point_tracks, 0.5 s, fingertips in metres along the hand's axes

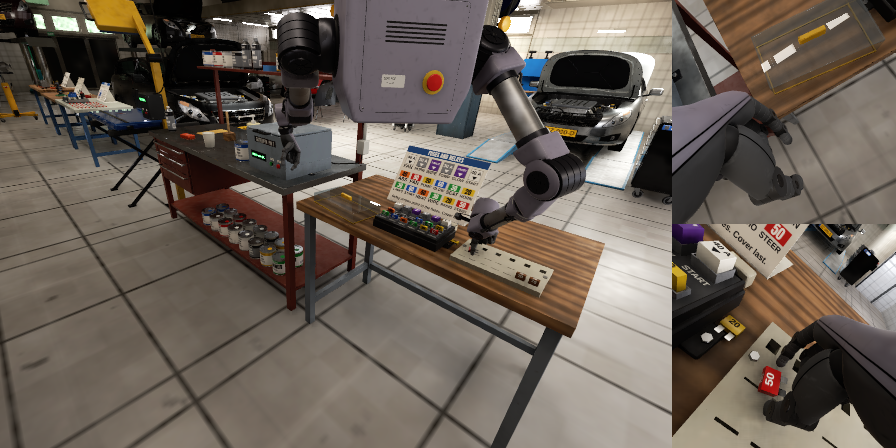R 524 92 1182, -4 89 46, 61 -34 71, 27, tips 15 17 124, 23 75 125, 5 43 72, -11 40 63, -27 38 57. L -215 -262 1399, -30 95 -9, -54 -25 -80, 24, tips 15 -20 124, 23 -73 125, 5 -44 74, -11 -40 66, -27 -38 59. Base. Camera 631, 4 -89 -46
0: (482.4, 219.0, 1.128)
1: (472.5, 250.1, 1.166)
2: (476.2, 245.2, 1.199)
3 thumb: (0.015, 0.017, 0.124)
4 index: (0.023, 0.075, 0.125)
5 middle: (0.005, 0.043, 0.072)
6 ring: (-0.011, 0.040, 0.063)
7 little: (-0.027, 0.038, 0.057)
10: (295.1, 139.1, 1.410)
11: (283.3, 162.2, 1.382)
12: (289.9, 166.0, 1.417)
13 thumb: (0.015, -0.020, 0.124)
14 index: (0.023, -0.073, 0.125)
15 middle: (0.005, -0.044, 0.074)
16 ring: (-0.011, -0.040, 0.066)
17 little: (-0.027, -0.038, 0.059)
base: (0.000, 0.000, 0.000)

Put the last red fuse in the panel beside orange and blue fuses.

0: (483.7, 214.0, 1.119)
1: (474.8, 244.2, 1.166)
2: (476.4, 242.0, 1.181)
3 thumb: (0.015, 0.030, 0.122)
4 index: (0.022, 0.065, 0.123)
6 ring: (-0.011, 0.040, 0.064)
7 little: (-0.027, 0.038, 0.058)
10: (295.1, 139.1, 1.410)
11: (283.3, 162.2, 1.382)
12: (289.8, 166.0, 1.417)
13 thumb: (0.014, -0.019, 0.124)
15 middle: (0.005, -0.044, 0.075)
16 ring: (-0.011, -0.040, 0.067)
